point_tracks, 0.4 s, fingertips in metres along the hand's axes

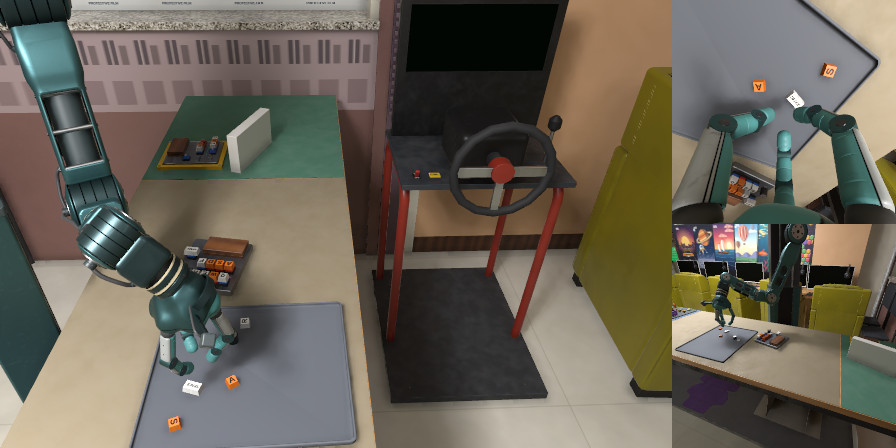R -216 203 781, -1 81 59, -100 3 -5, 27, tips 0 -22 153, 19 11 153, -19 11 153. Base. Camera 1495, 1 -81 -58
0: (182.6, 298.1, 0.709)
1: (211.0, 352.8, 0.782)
2: (180.6, 354.1, 0.779)
3 thumb: (0.000, -0.022, 0.153)
4 index: (0.019, 0.011, 0.153)
5 middle: (-0.019, 0.011, 0.153)
base: (0.000, 0.000, 0.000)

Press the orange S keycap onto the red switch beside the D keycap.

0: (154.9, 343.3, 0.665)
1: (186.9, 399.5, 0.734)
2: (156.0, 396.8, 0.737)
3 thumb: (0.000, -0.022, 0.152)
4 index: (0.019, 0.010, 0.153)
5 middle: (-0.019, 0.010, 0.152)
